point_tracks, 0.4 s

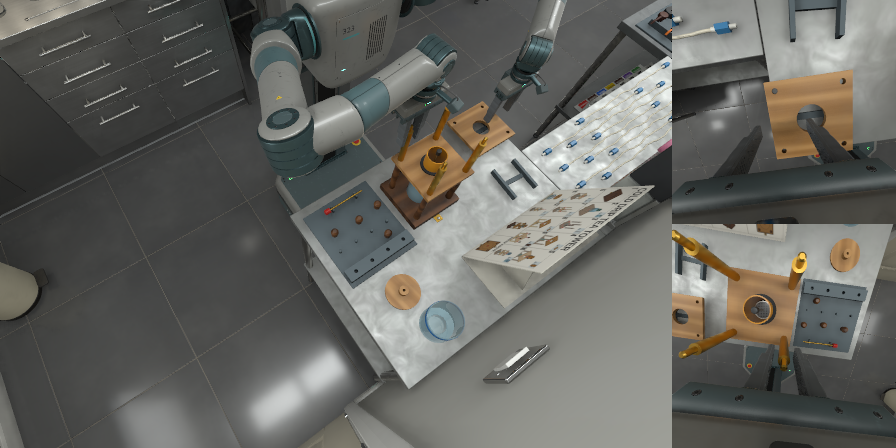R 188 -228 979, -2 39 92, -83 51 -24, 35. L 560 -386 1294, -2 39 92, -83 51 -23, 82. Base. Camera 1901, 2 -39 -92
0: (417.0, 104.8, 0.869)
1: (414.8, 131.3, 0.986)
2: (398.4, 140.8, 0.973)
10: (512.5, 86.4, 1.184)
11: (485.8, 118.1, 1.282)
12: (507.2, 105.2, 1.306)
base: (0.000, 0.000, 0.000)

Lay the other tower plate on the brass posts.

0: (419.9, 96.2, 0.842)
1: (417.3, 124.4, 0.959)
2: (400.5, 134.1, 0.946)
10: (510.4, 90.3, 1.198)
11: (484.1, 121.3, 1.296)
12: (505.4, 108.5, 1.320)
